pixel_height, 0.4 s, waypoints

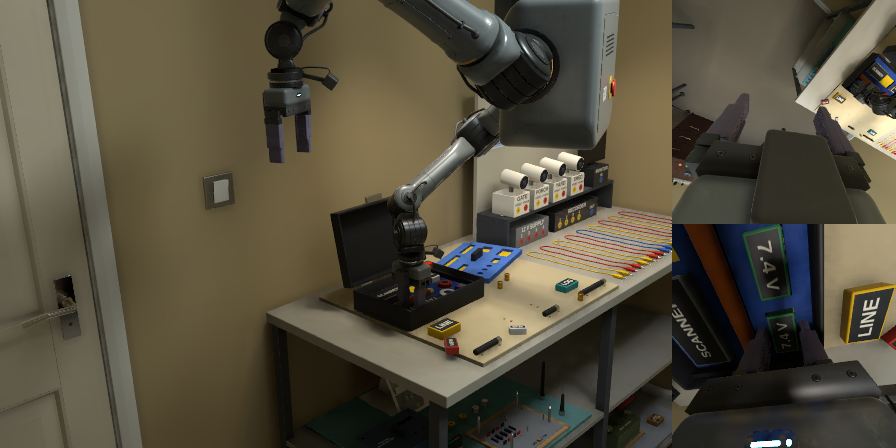R 166 753 1686, 0 100 0, 67 0 -74, 42. L -99 258 1334, 0 100 0, 44 0 90, 94. Base. Camera 803, -1 29 96, 100 4 0

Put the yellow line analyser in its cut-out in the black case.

R415281126500500500499 L290150545 B500500500
